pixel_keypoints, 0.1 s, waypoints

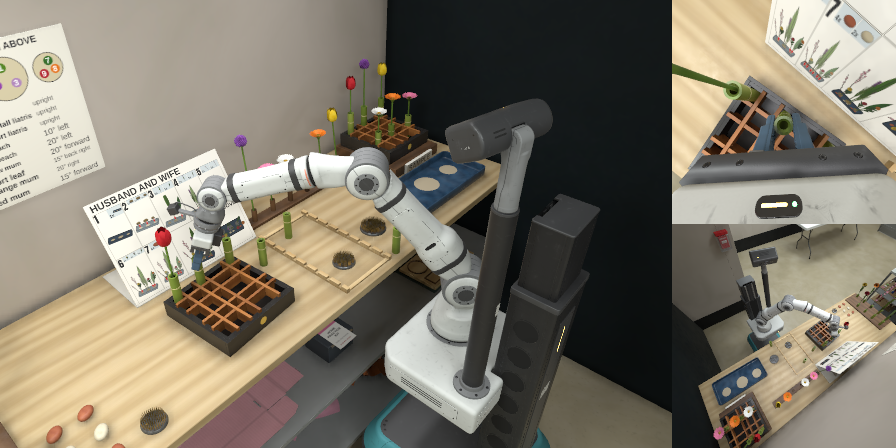R -365 100 1428, -33 78 54, -5 -58 81, 23. Base. Camera 1034, -2 -81 -58

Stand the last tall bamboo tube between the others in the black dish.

R370505502360568498364547506 B500500500
